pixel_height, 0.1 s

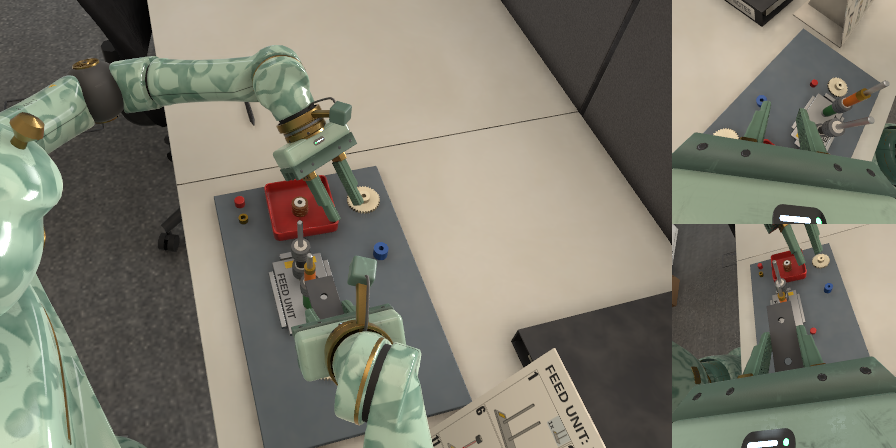R 14 669 344, -19 71 68, 96 0 27, 35. L 35 737 563, 47 70 -54, -75 0 -66, 37. Camera 866, 3 81 58, 100 -3 0

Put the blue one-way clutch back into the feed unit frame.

R329314197500500500465 L367214098501500500500
